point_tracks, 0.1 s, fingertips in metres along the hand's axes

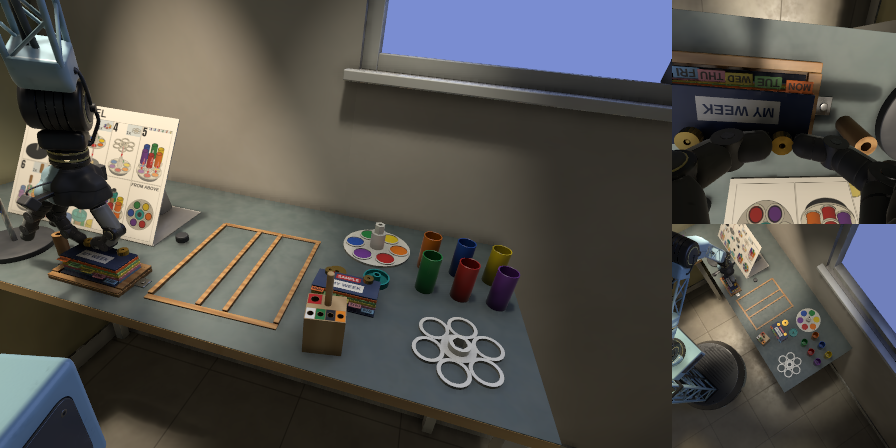R -505 39 702, -18 85 50, -96 -27 11, 17, tips 0 -23 157, 30 110 168, 0 17 160, -30 111 168. Camera 1268, 9 -87 -48
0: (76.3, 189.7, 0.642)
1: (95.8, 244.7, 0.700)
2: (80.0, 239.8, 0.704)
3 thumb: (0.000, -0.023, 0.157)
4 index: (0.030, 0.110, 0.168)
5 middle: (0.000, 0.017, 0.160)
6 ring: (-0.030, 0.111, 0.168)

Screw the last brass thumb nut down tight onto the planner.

0: (74.0, 191.0, 0.637)
1: (90.5, 244.8, 0.698)
2: (86.3, 239.6, 0.708)
3 thumb: (0.000, -0.021, 0.157)
4 index: (0.030, 0.109, 0.169)
5 middle: (0.000, 0.015, 0.159)
6 ring: (-0.030, 0.110, 0.169)
